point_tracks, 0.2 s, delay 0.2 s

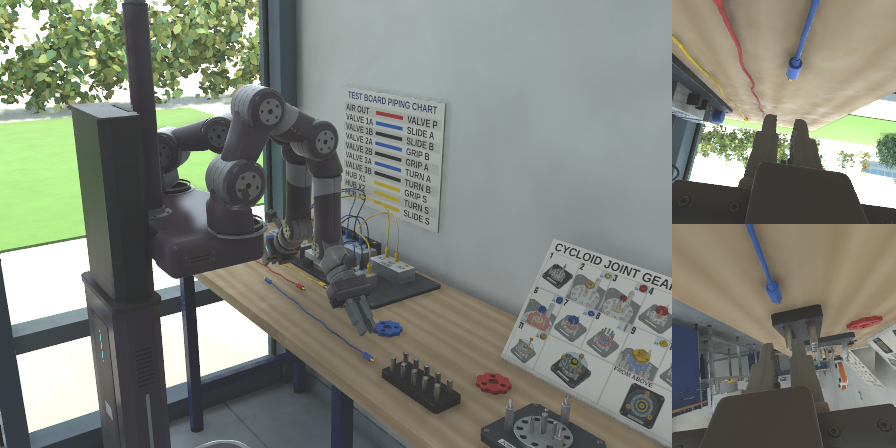R 70 237 1513, 40 81 -42, 85 -16 49, 16. L -193 102 1917, -42 40 82, -85 15 -51, 16. Base. Camera 1517, 1 -95 -31
0: (344.2, 282.0, 1.563)
1: (359.1, 328.6, 1.504)
2: (372.0, 324.8, 1.521)
10: (283.2, 242.8, 1.819)
11: (263.0, 259.5, 1.908)
12: (274.0, 257.3, 1.926)
base: (0.000, 0.000, 0.000)

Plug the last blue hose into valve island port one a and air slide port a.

0: (344.0, 293.7, 1.573)
1: (358.7, 340.4, 1.514)
2: (371.6, 336.5, 1.532)
10: (283.8, 252.3, 1.829)
11: (263.3, 268.8, 1.916)
12: (274.2, 266.6, 1.935)
